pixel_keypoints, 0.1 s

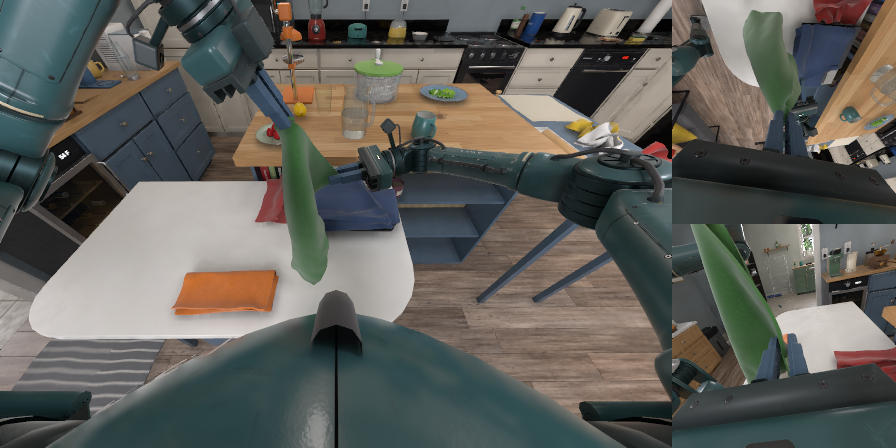R -7 -107 511, -97 23 -3, -20 -74 64, 12. L -79 -158 331, 41 42 81, 12 -90 41, 5. Base. Head 0 49. Camera 1402, 0 -66 -75

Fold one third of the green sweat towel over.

R547412497497434502495424493 L377201500448332497444346503 B500500500
